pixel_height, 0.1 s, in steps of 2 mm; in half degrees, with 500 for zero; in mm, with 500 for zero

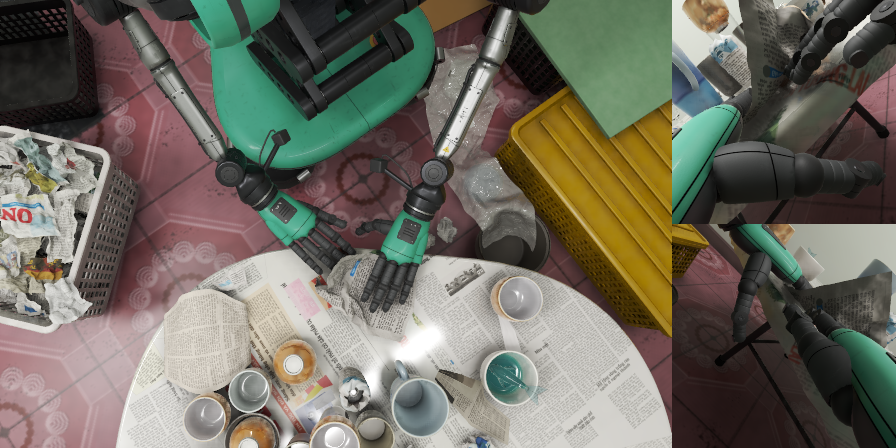R -37 1019 127, 29 91 -29, 73 -41 -56, 30, tips 55 104 75, 27 143 97, 4 154 102, -18 145 98, -40 123 85. L 96 1028 70, -19 90 -39, 35 44 83, 96, tips 83 -8 103, 26 -142 99, 4 -152 103, -17 -144 99, -39 -124 85. Camera 1375, 0 99 15, 100 0 0

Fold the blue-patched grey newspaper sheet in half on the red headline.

R309241180493498510500t501500500i500500500r500499500l500500500 L382264172501500500500i500502501m500501501r500501501l500500501
